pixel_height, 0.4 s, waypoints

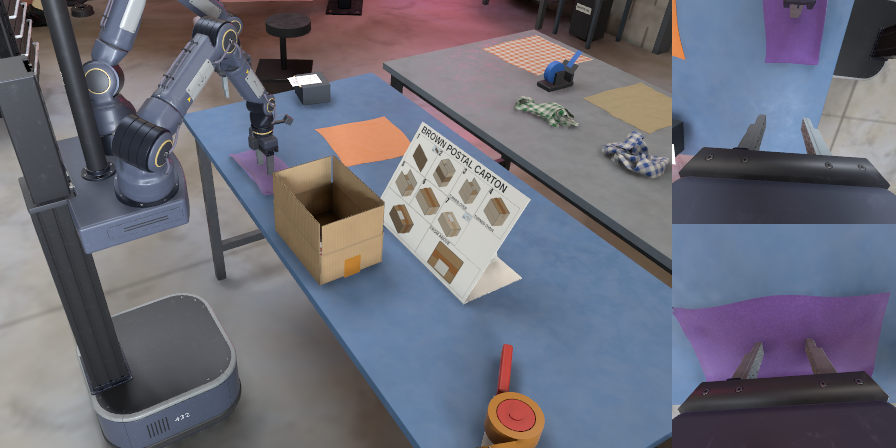R -218 1069 1689, 0 100 0, 54 0 -84, 60. L -323 900 1877, 0 100 0, -86 0 -51, 51. Base. Camera 1083, 0 61 79, 100 -1 0

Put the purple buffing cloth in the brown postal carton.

R264166011500500500496 L234090183
